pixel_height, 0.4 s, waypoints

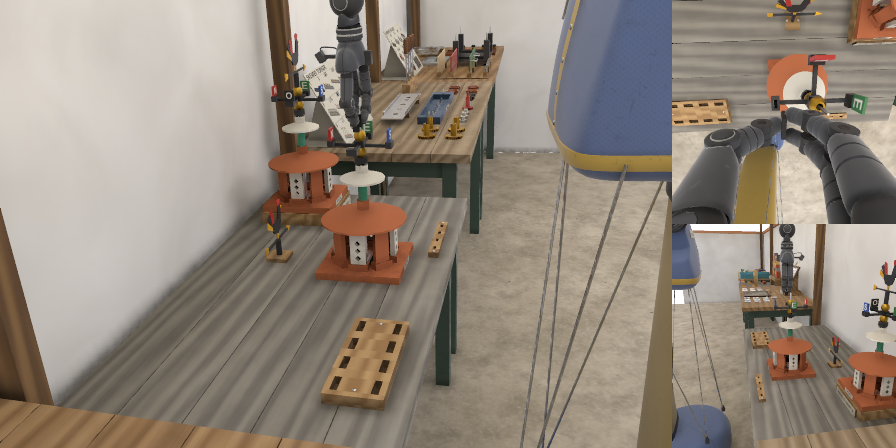R 24 364 1560, 3 100 4, 36 -5 93, 1, tips 0 -13 176, 15 11 178, -15 11 178. Base. Camera 784, -2 38 93, 100 6 0

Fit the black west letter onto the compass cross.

R352128390499490501499t500509496i500492497m500493497 B500500500
